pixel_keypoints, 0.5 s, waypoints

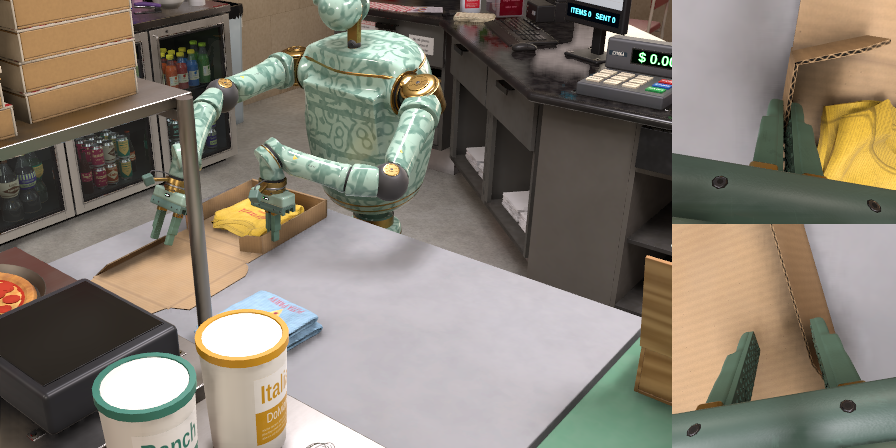R -434 33 2067, -30 95 7, -76 -29 58, 44. L -158 29 2085, -2 92 38, -77 -26 59, 4. Base. Camera 1810, -1 -90 -43

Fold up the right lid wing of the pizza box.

R333442508328516507310504509 L436449500432513501441517499 B500500500
